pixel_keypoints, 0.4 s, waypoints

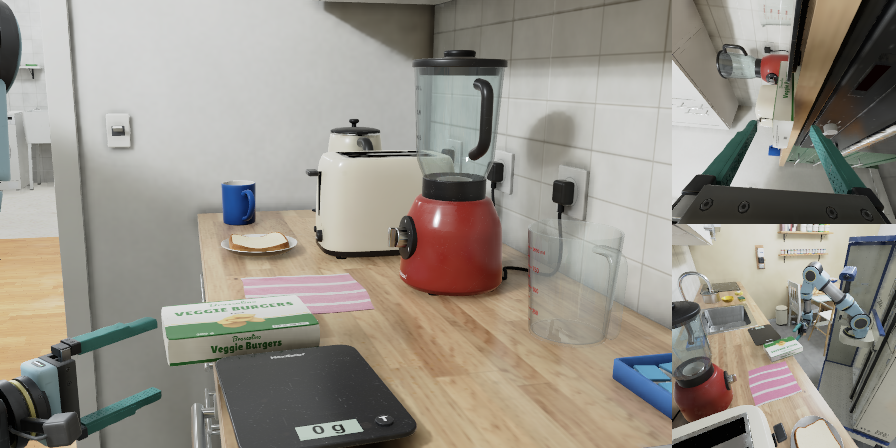R -219 159 780, 62 -17 77, 0 98 22, 77. Camera 338, 1 -98 -21

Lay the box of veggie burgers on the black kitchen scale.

R249736542336634540339735535
